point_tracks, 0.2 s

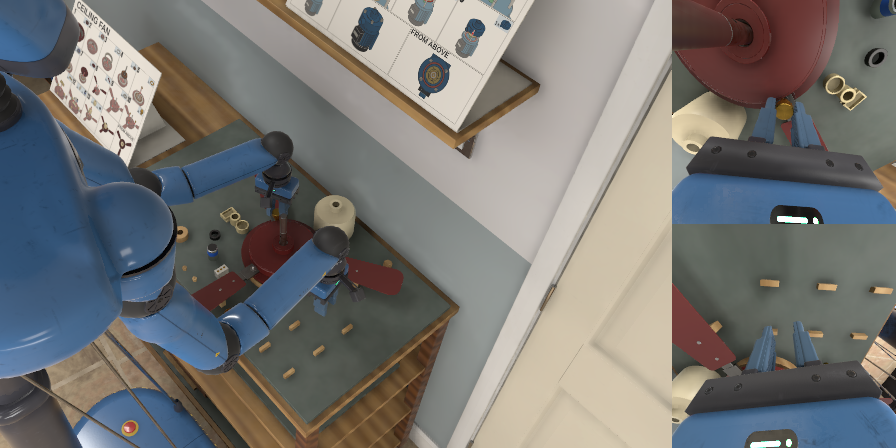R -24 182 1651, -6 63 77, -56 62 -55, 28. L -146 -31 1798, -6 62 78, -91 -35 21, 25. Base. Camera 2284, 6 -63 -78
0: (327.2, 272.4, 1.558)
1: (330.3, 295.8, 1.664)
2: (318.4, 310.1, 1.637)
10: (276.0, 177.9, 1.704)
11: (268.2, 207.3, 1.802)
12: (284.4, 213.6, 1.793)
base: (0.000, 0.000, 0.000)

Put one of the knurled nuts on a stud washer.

0: (327.2, 272.4, 1.558)
1: (330.3, 295.7, 1.664)
2: (318.4, 310.1, 1.638)
10: (275.5, 177.6, 1.705)
11: (273.8, 207.9, 1.803)
12: (278.7, 213.0, 1.793)
